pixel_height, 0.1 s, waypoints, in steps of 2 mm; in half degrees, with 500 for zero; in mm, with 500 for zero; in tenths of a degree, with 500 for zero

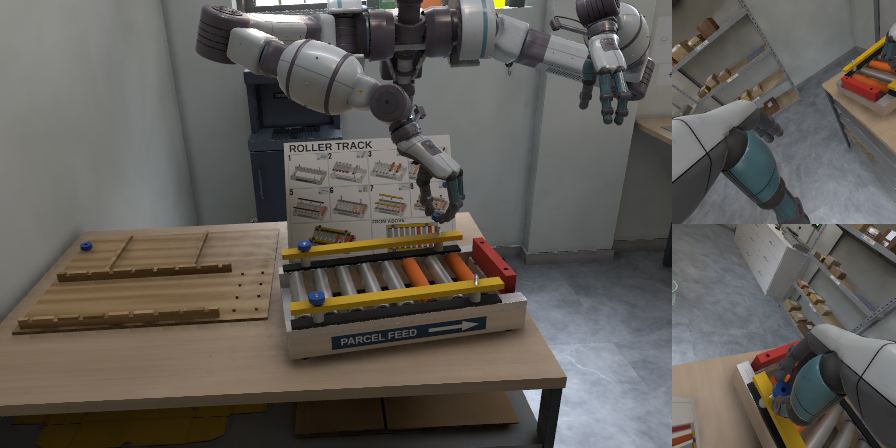R 200 492 1119, 0 100 2, 69 1 -72, 21, tips 22 37 153, 34 78 154, 8 78 154. L 603 332 1311, 0 100 0, -4 0 100, 119, tips 21 14 152, 30 -130 154, 6 -130 154. Base. Camera 1512, -2 42 91, 100 5 0

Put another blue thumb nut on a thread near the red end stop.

R438213506499499499486t500511497i499495499m501495498 L596108590500500500500t500500500i500500500m500500500 B500500500
